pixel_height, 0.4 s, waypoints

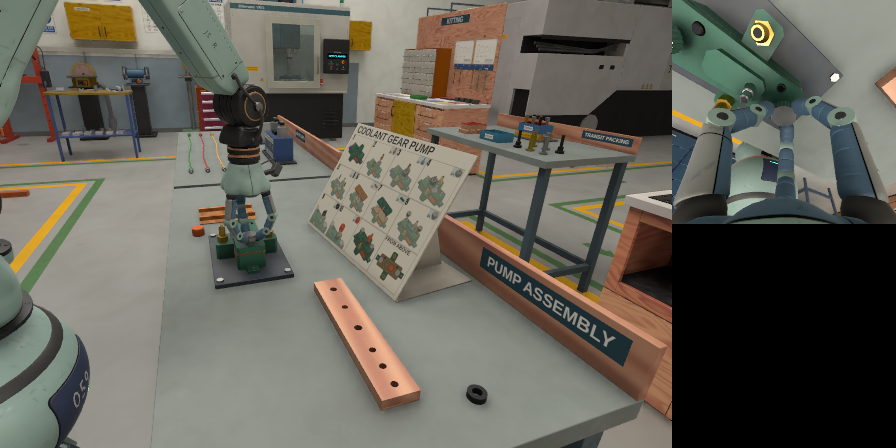R -170 324 723, -1 100 0, 46 0 -89, 23, tips 0 -21 146, 19 7 146, -12 12 145. Base. Camera 409, 1 38 92, 100 -2 0

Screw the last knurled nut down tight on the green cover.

R249232086500524500485t500524487i466489478m523476478 B500500500
